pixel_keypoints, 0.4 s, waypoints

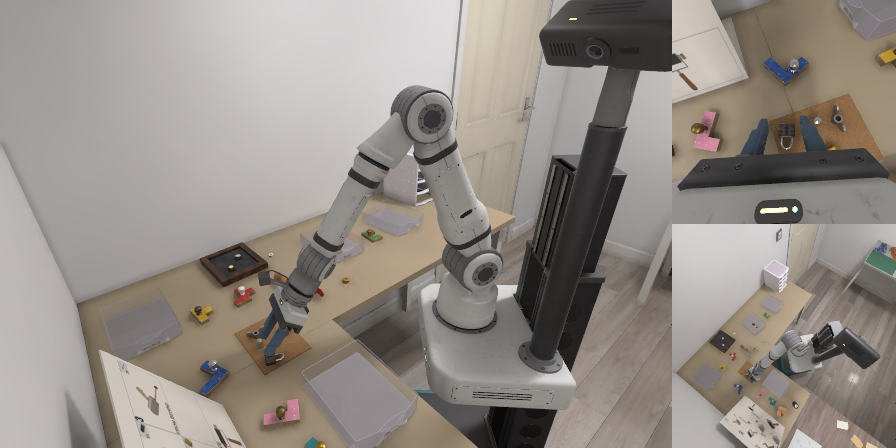R -158 270 846, -52 84 17, -38 -41 83, 45. Base. Camera 1489, -4 -89 -46

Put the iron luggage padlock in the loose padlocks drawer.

R459633526437709526431680525 B500500500
